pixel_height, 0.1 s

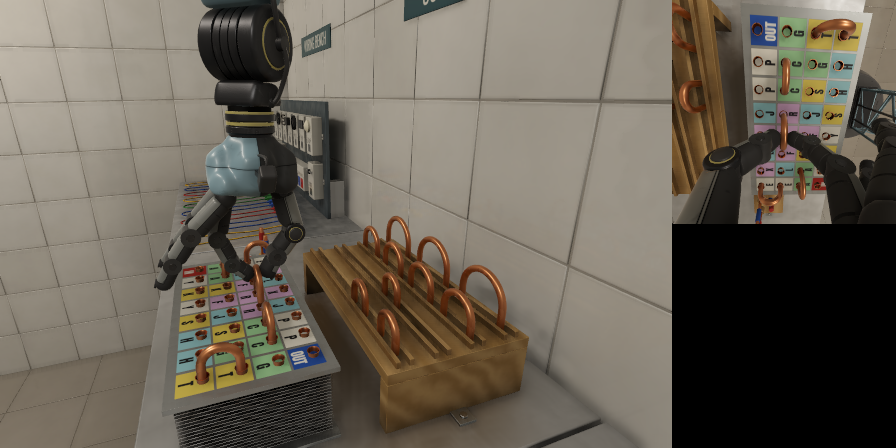R -114 222 482, -4 100 -2, -95 -4 -32, 6, tips 0 -16 176, 30 115 164, 0 13 178, -30 116 164. Camera 382, -1 32 95, 100 2 0

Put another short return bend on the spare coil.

R256266155500500499494t500501499i500500500m500497499r500500499
